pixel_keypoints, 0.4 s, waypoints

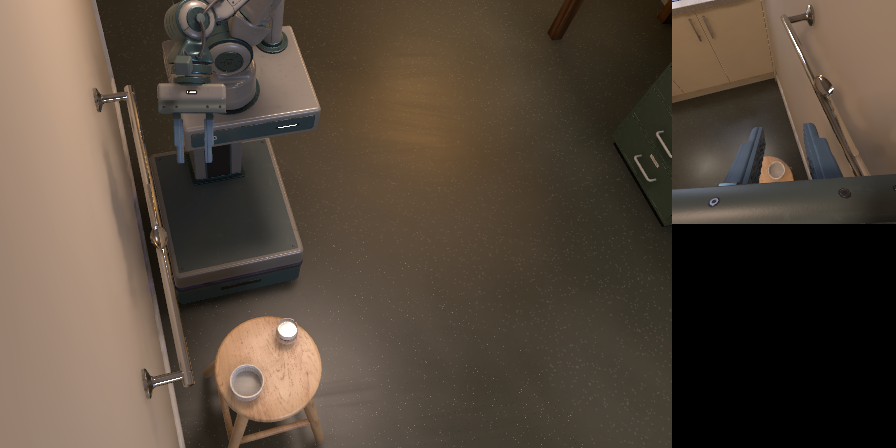R -243 -117 1148, 1 99 13, -99 3 -15, 36. Camera 2233, 13 -48 -87

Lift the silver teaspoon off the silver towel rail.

R298341487330441492296450487
